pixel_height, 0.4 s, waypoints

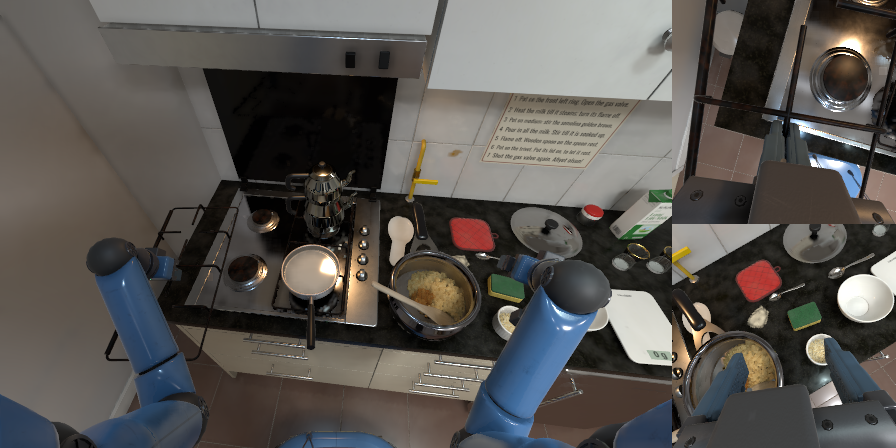R 407 552 331, 30 77 57, 88 0 -47, 86. L -420 677 395, 0 93 37, 100 0 0, 6. Base. Head 0 50. Camera 911, 0 77 64, 100 0 0

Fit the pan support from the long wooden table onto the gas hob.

R526271359500500500500 L173274236501500501494 B518505445 E501500
